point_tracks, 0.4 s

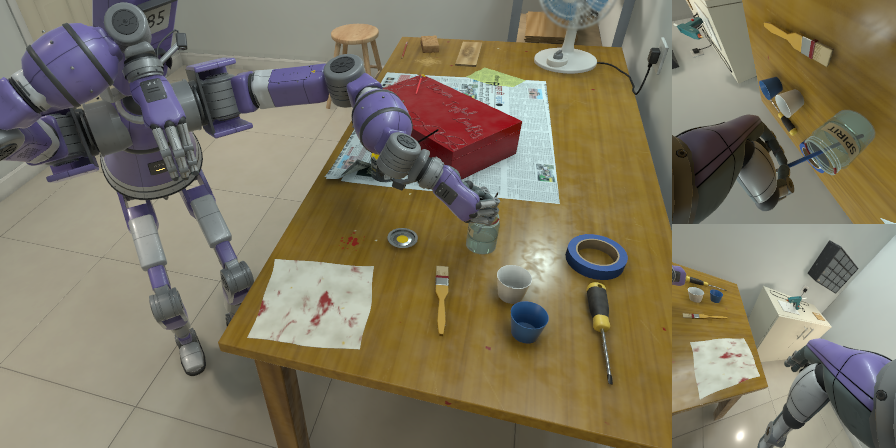R -275 -124 911, 6 77 63, 46 54 -71, 96, tips 15 -12 123, 21 106 124, 4 106 125, -13 107 122. L 321 -40 1024, 93 0 38, -22 -81 54, 0, tips 18 -37 107, 20 -52 108, 7 -44 68, -10 -41 60. Camera 767, -6 -77 -63
0: (162.4, 90.6, 0.835)
1: (173.4, 139.7, 0.952)
2: (189.2, 168.8, 0.870)
3: (0.015, -0.012, 0.123)
4: (0.021, 0.106, 0.124)
5: (0.004, 0.106, 0.125)
6: (-0.013, 0.107, 0.122)
10: (444.5, 202.2, 0.978)
11: (493.1, 199.2, 1.029)
12: (497.1, 207.1, 1.018)
13: (0.018, -0.037, 0.107)
14: (0.020, -0.052, 0.108)
15: (0.007, -0.044, 0.068)
16: (-0.010, -0.041, 0.060)

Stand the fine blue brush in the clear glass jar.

0: (162.4, 90.4, 0.835)
1: (173.4, 139.6, 0.952)
2: (189.2, 168.6, 0.870)
10: (443.6, 204.8, 0.985)
11: (492.0, 201.8, 1.035)
12: (495.9, 209.7, 1.024)
13: (0.018, -0.040, 0.105)
14: (0.020, -0.049, 0.106)
15: (0.007, -0.044, 0.067)
16: (-0.010, -0.042, 0.059)
